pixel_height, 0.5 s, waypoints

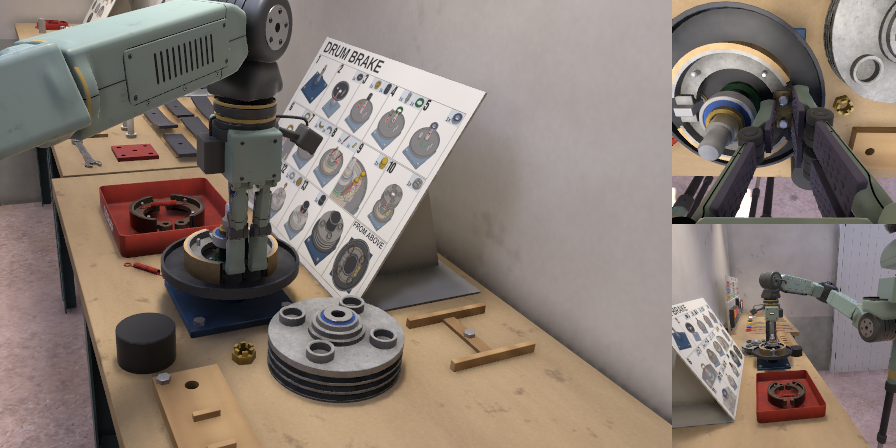R -81 324 673, 0 100 0, 44 0 -90, 13. Base. Camera 410, 3 39 92, 100 -7 0

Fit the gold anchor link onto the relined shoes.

R242242097500500500515 B500500500
